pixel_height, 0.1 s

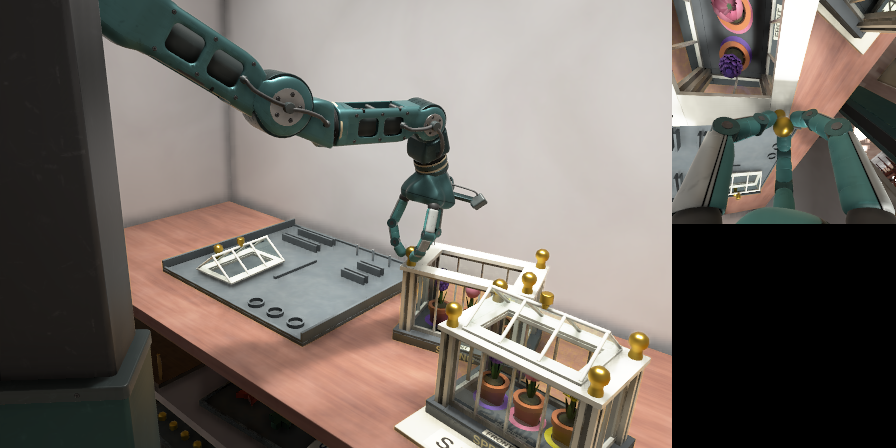R 149 391 944, -22 96 -19, -73 -29 -62, 19, tips 0 -19 153, 15 9 152, -15 9 153. Base. Camera 573, 1 34 94, 100 -2 0

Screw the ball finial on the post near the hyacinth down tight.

R411250183500496500486t500502499i498499500m502498499 B500500500
